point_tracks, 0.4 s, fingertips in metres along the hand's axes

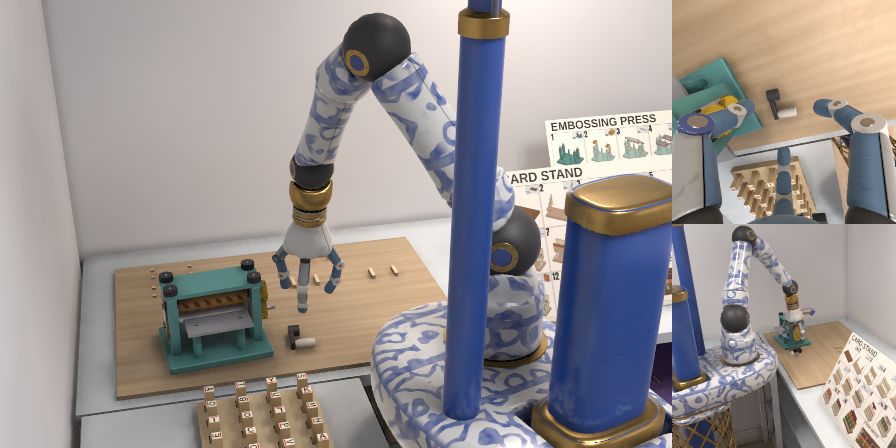R -55 123 1671, -6 87 48, 82 32 -48, 76, tips 0 -46 147, 40 23 147, -40 23 147. Base. Camera 935, -1 -91 -43
0: (307.6, 233.3, 1.613)
1: (284.1, 281.0, 1.694)
2: (326.0, 299.5, 1.648)
3 thumb: (0.000, -0.046, 0.147)
4 index: (0.040, 0.023, 0.147)
5 middle: (-0.040, 0.023, 0.147)
base: (0.000, 0.000, 0.000)

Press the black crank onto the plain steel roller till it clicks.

0: (306.0, 250.6, 1.632)
1: (292.0, 298.3, 1.717)
2: (322.8, 319.0, 1.649)
